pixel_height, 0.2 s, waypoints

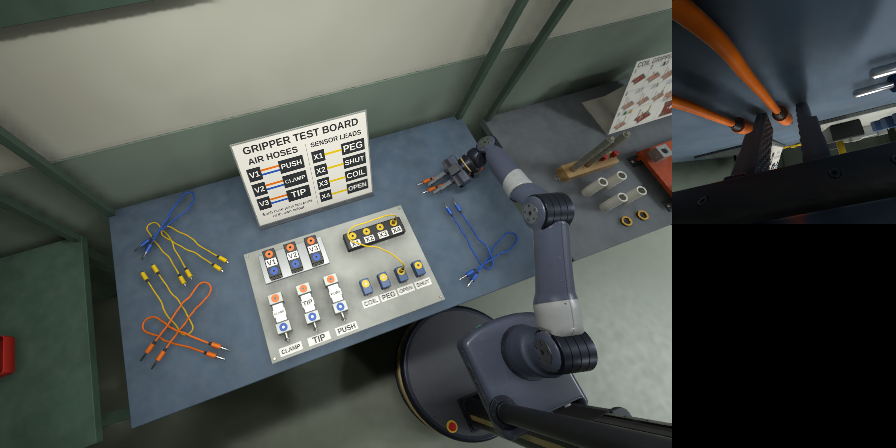R 401 1070 602, -70 63 -33, 43 0 -90, 25. Base. Camera 1086, 3 92 39, 100 -3 0

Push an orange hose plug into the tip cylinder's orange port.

R433187015500500500475 B500500500
